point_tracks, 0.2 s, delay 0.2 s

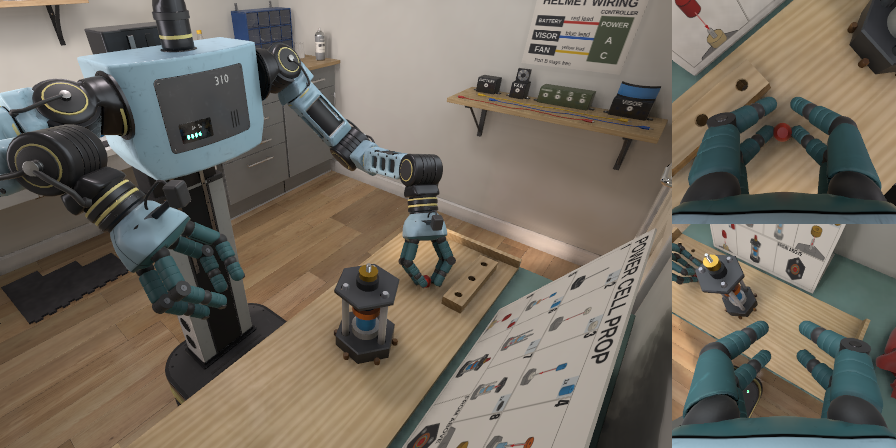R -148 83 463, 66 69 29, -21 55 -81, 31, tips 19 -23 131, 19 23 131, -19 23 131, -19 -23 131. L 185 111 755, 6 100 -1, -100 6 -6, 13, tips 19 14 131, 19 -15 131, -19 -19 132, -19 16 131. Base. Camera 553, -1 -83 -56
0: (136.9, 222.9, 0.429)
1: (225.2, 276.1, 0.484)
2: (206.1, 304.3, 0.443)
3: (0.019, -0.023, 0.131)
4: (0.019, 0.023, 0.131)
5: (-0.019, 0.023, 0.131)
6: (-0.019, -0.023, 0.131)
10: (422.6, 218.6, 0.757)
11: (418.4, 278.4, 0.754)
12: (434.5, 277.3, 0.756)
13: (0.019, 0.014, 0.131)
14: (0.019, -0.015, 0.131)
15: (-0.019, -0.019, 0.132)
16: (-0.019, 0.016, 0.131)
base: (0.000, 0.000, 0.000)

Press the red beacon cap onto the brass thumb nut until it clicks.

0: (136.7, 223.0, 0.429)
1: (225.1, 276.2, 0.484)
2: (205.9, 304.3, 0.443)
10: (422.9, 211.8, 0.746)
11: (418.4, 272.5, 0.743)
12: (434.8, 271.4, 0.746)
13: (0.019, 0.015, 0.131)
15: (-0.019, -0.010, 0.130)
16: (-0.019, 0.015, 0.131)
